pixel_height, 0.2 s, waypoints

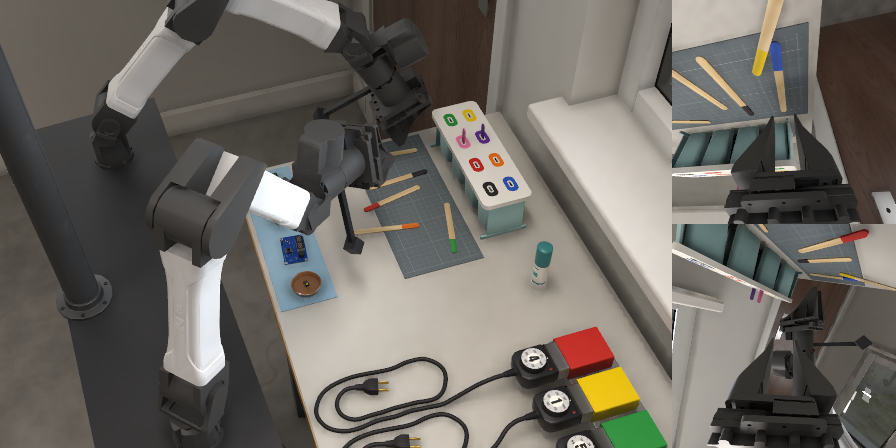R 22 1022 1039, 52 23 82, -85 25 46, 27. L 54 1127 1208, 47 88 9, -20 1 98, 27. Camera 1171, -4 75 66, 100 5 0

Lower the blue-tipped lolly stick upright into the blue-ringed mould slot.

R362170155501475490500 L396135044
